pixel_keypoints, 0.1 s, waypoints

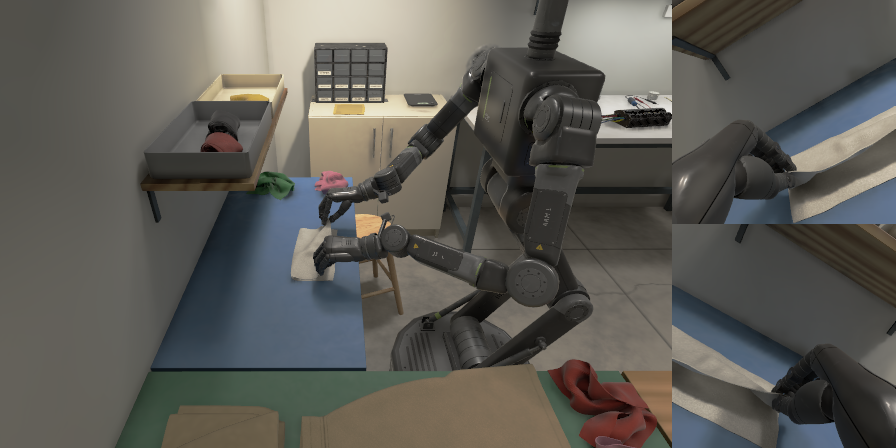R -30 -10 1277, -50 80 32, -86 -44 -25, 0, tips 15 41 125, 22 51 126, 4 51 126, -13 47 122, -28 49 109. L -35 104 1105, -49 60 63, 87 43 26, 0, tips 13 -40 126, 21 -51 126, 4 -50 126, -13 -47 121, -28 -49 109. Base. Camera 1538, 0 -84 -55

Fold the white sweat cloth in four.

R516456509497505509491500509t502518493i498491496m500495498r500500500l500501500 L516527512495566510489562510t503481493i499512495m500504497r500500500l500500500 B500500500
